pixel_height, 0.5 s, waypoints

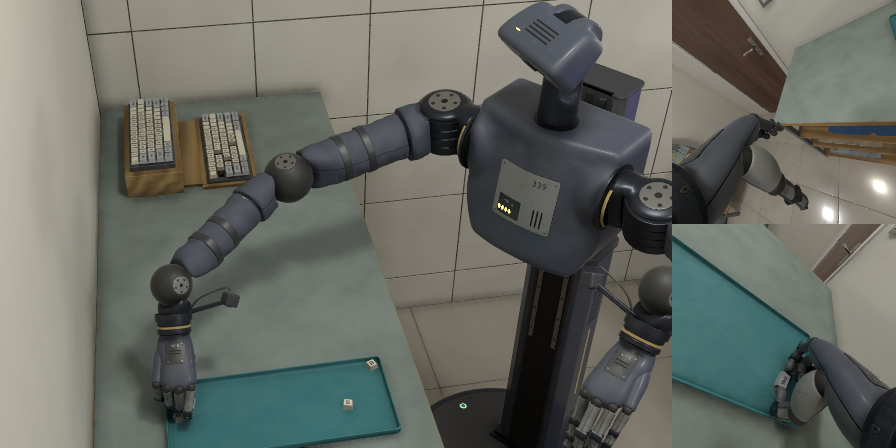R -255 1280 1148, 0 100 0, 10 0 -99, 16, tips 17 25 107, 17 68 107, 6 43 74, -10 40 66, -21 40 59. L 380 1061 922, 0 100 0, 68 0 74, 96, tips 15 12 123, 21 -106 124, 4 -106 125, -13 -107 122, -28 -104 102. Base. Camera 1284, 0 61 80, 100 -1 0

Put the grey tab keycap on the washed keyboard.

R187404005500500500494t500503499i500495499m500500499l499500499 L592421223 B500500500
